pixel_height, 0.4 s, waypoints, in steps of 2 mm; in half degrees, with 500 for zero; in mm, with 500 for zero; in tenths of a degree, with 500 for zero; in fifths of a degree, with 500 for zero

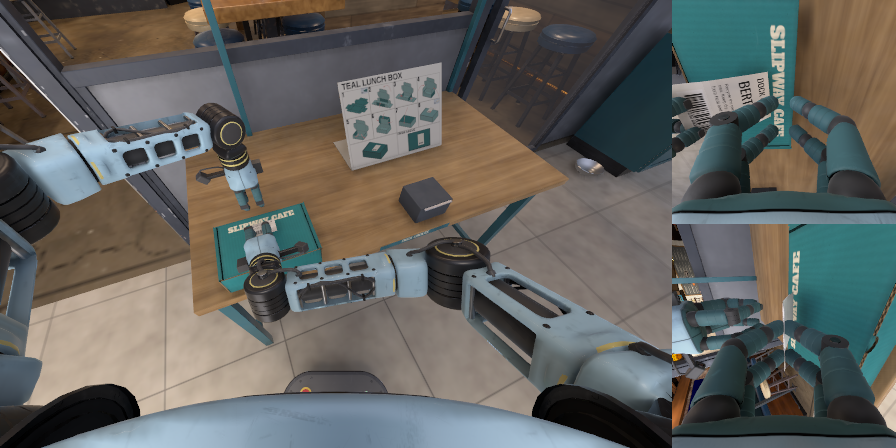R -180 494 321, -32 46 83, 17 89 -43, 0, tips 19 -5 130, 19 6 131, -19 6 130, -19 -5 130. L -219 489 424, -1 100 3, -36 -3 93, 11, tips 19 14 131, 19 -13 131, -19 -14 131, -19 14 131. Base. Head 0 54. Camera 1433, 0 81 58, 100 0 0

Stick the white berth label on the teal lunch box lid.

R262237463493500497500t500510495i500485492m500488494r500514493 L252201471t500500500i500500500m500500500r500500500 B500500500
